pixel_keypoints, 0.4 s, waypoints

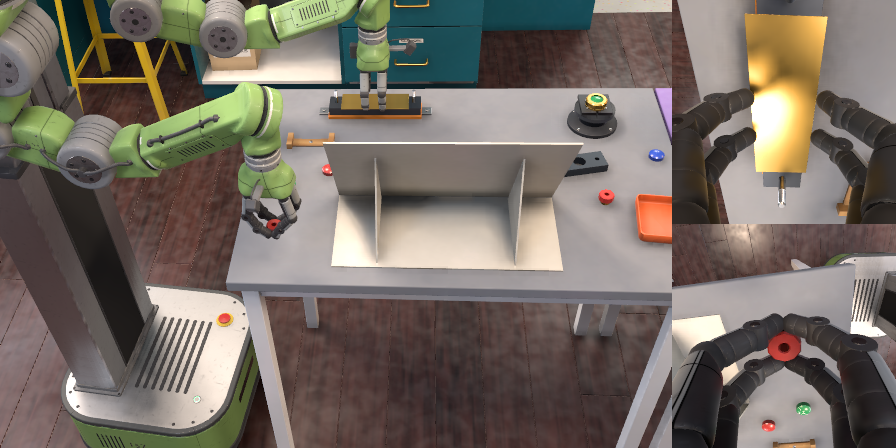R -109 2 1399, 6 70 71, -98 -9 17, 0, tips 19 -7 145, 18 7 145, -18 7 146, -18 -7 146. L 86 -284 1757, 6 70 71, -7 71 -70, 49, tips 18 33 146, 18 -32 146, -18 -32 146, -18 32 146. Base. Camera 1961, -6 -70 -71

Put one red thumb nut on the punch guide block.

R429425500t500504498i500495498m500494498r500507497 L535198471536287470537256475t500505500i500494500m500494500r500506501 B500500500
